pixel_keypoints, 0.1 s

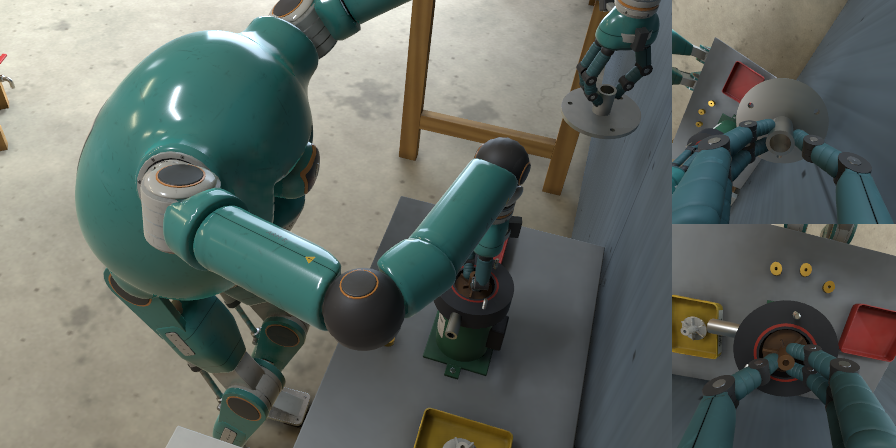R 218 82 1189, -1 69 72, 9 -72 69, 5, tips 0 -12 145, 12 10 146, -12 9 146. L 427 -208 1201, 0 68 73, 98 -12 12, 18, tips 0 16 144, 12 -17 146, -12 -20 146. Base. Camera 1098, 1 -69 -73

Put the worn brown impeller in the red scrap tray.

R650489492639578494639562491t500521489i500483492m500485492 L791199498775297498762300499t500473485i500521491m500526488 B500500500
